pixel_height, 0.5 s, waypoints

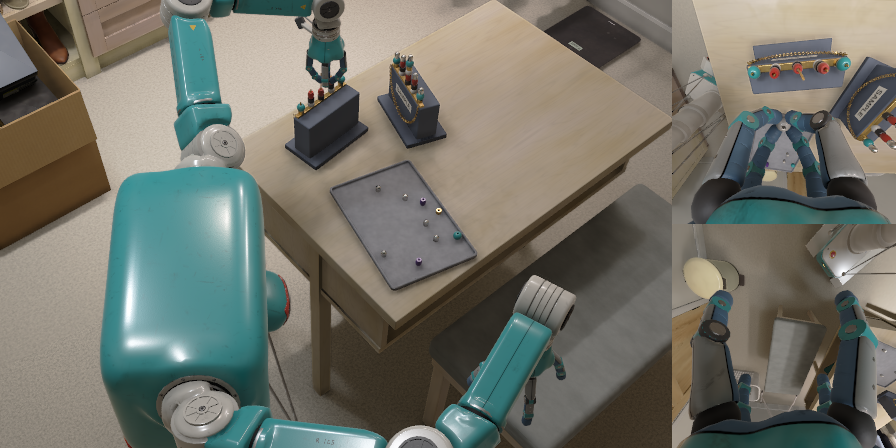R 303 1213 640, 0 100 0, -8 0 100, 126, tips 0 -73 123, 72 0 123, 0 72 123, -72 0 123. L -10 1283 1423, 1 100 -1, 7 1 100, 10, tips 0 11 123, 12 0 123, 0 -13 123, -12 0 123. Base. Camera 1514, 1 79 62, 100 -1 0

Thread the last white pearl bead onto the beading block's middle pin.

R516376302t500500500m500500500r500500500 L320059246501489500490t500492495i487500493m500513493r513500493 B500500500
